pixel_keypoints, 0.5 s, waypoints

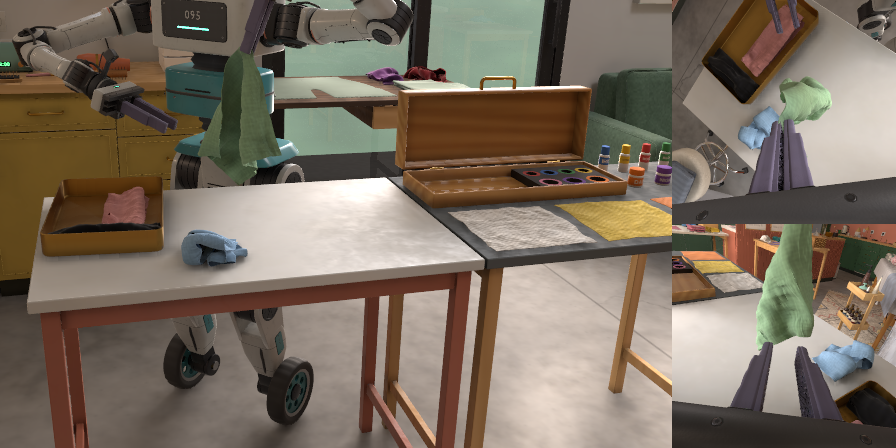R -387 -227 1769, 85 47 -22, -40 31 -86, 28. L -185 -371 1624, -36 90 26, 43 -8 90, 2. Base. Camera 618, 3 -94 -35

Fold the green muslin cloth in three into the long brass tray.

L431154500414237498410235502 B500500500
